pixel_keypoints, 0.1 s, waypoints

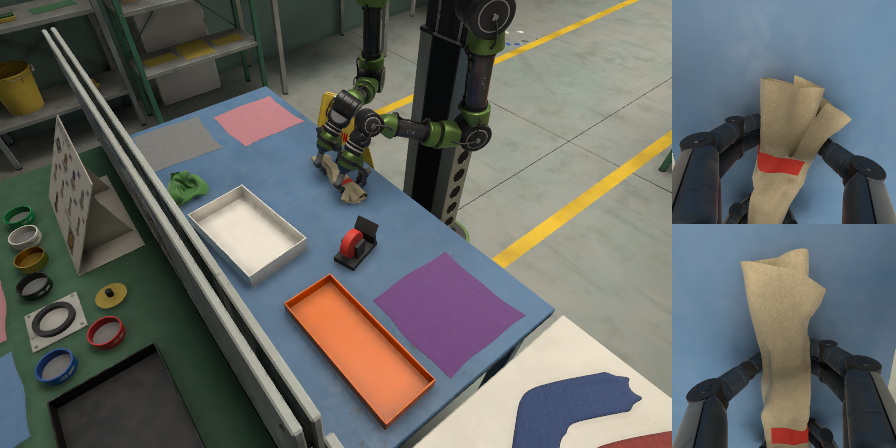R -19 -195 1477, 3 69 72, 84 -41 36, 33, tips 0 -24 145, 12 26 146, -12 26 146. L 49 -118 1400, 3 70 72, -80 45 -40, 44, tips 0 29 145, 12 -31 146, -12 -33 146. Base. Camera 944, -3 -69 -72

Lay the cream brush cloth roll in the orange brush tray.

R492373500488419501499413499t500502500i500498500m500498500 L513402500507451501520441498t500498500i500502500m500503500 B500500500
